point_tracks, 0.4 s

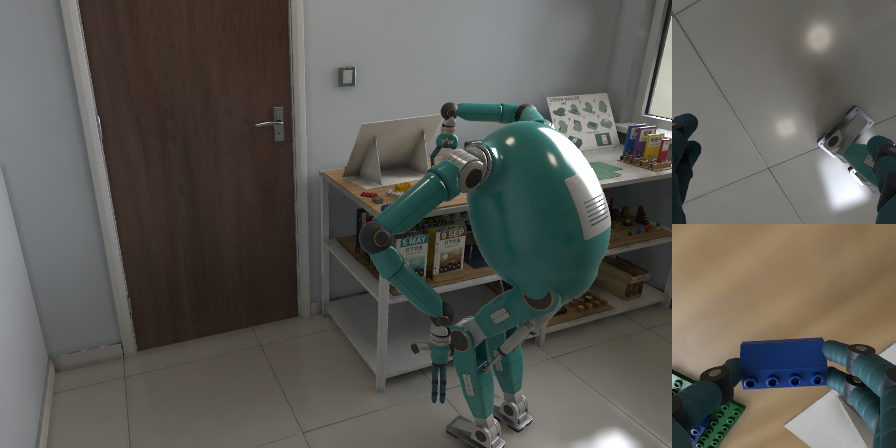R 456 -236 2225, 0 92 38, -98 -7 17, 57, tips 0 -38 145, 12 36 146, -12 37 147. L 303 474 1604, 1 92 39, 11 -38 92, 126, tips 0 75 145, 12 -74 147, -12 -74 147. Base. Camera 1480, 0 -93 -38
0: (446.4, 138.4, 2.179)
1: (453.4, 167.2, 2.218)
2: (434.7, 166.1, 2.232)
3: (0.000, -0.038, 0.145)
4: (0.012, 0.036, 0.146)
5: (-0.012, 0.037, 0.147)
10: (438.4, 347.1, 1.558)
11: (434.1, 365.0, 1.671)
12: (437.3, 396.8, 1.537)
13: (0.000, 0.075, 0.145)
14: (0.012, -0.074, 0.147)
15: (-0.012, -0.074, 0.147)
base: (0.000, 0.000, 0.000)

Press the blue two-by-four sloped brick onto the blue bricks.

0: (465.3, 134.4, 2.208)
1: (469.3, 161.8, 2.262)
2: (456.0, 162.9, 2.247)
3: (0.000, -0.007, 0.135)
4: (0.012, 0.010, 0.140)
5: (-0.012, 0.012, 0.141)
10: (438.3, 347.0, 1.558)
11: (434.1, 365.0, 1.671)
12: (437.3, 396.7, 1.537)
